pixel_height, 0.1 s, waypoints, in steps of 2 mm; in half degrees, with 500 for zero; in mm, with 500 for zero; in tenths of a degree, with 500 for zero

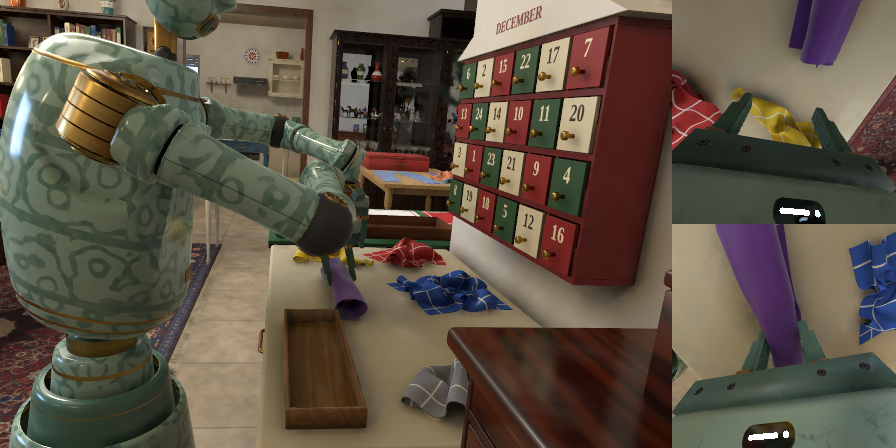R 31 330 979, 25 97 3, 96 -25 14, 38. L 35 301 1162, 0 100 -1, -99 0 -10, 84. Base. Camera 1118, 1 21 98, 100 -6 0

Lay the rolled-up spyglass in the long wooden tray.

R342265408499500506490 L342241409500500502500 B500500500
